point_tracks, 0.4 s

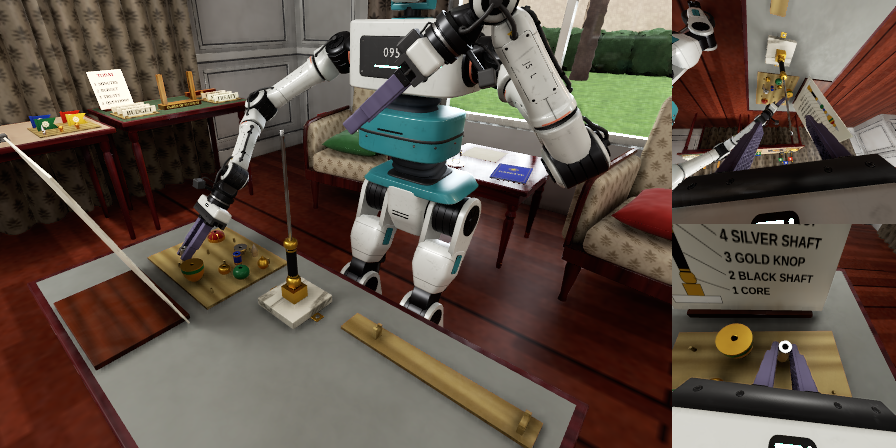R -422 85 1050, -54 84 -1, -60 -38 70, 21. L 45 -186 662, -66 48 58, -38 45 -81, 80. Camera 604, -1 -88 -48
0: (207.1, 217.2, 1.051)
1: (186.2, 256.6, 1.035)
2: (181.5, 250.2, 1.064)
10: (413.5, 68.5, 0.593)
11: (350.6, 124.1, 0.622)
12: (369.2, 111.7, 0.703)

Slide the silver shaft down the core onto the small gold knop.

0: (205.6, 207.4, 1.035)
1: (183.3, 245.8, 1.026)
2: (180.8, 242.6, 1.041)
